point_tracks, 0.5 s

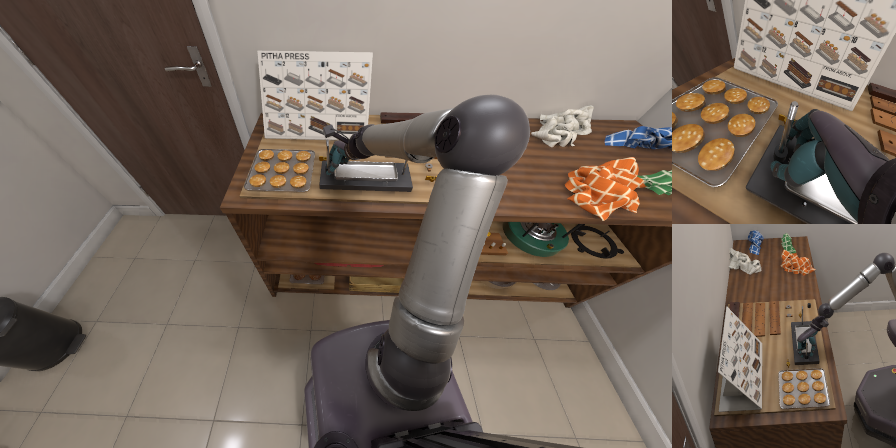R -24 -192 828, -46 56 69, -4 -79 61, 17, tips 15 25 124, 15 70 126, 7 44 67, -10 41 61, -22 41 54. Base. Camera 600, 0 -61 -80
0: (345.2, 138.5, 0.744)
1: (328.2, 170.2, 0.816)
2: (327.9, 163.1, 0.839)
3: (0.015, 0.025, 0.124)
4: (0.015, 0.070, 0.126)
5: (0.007, 0.044, 0.067)
6: (-0.010, 0.041, 0.061)
7: (-0.022, 0.041, 0.054)
base: (0.000, 0.000, 0.000)

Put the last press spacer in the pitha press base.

0: (362.4, 123.4, 0.694)
1: (342.6, 158.6, 0.766)
2: (341.9, 151.2, 0.789)
3: (0.015, 0.024, 0.124)
5: (0.007, 0.044, 0.073)
6: (-0.010, 0.040, 0.065)
7: (-0.021, 0.039, 0.059)
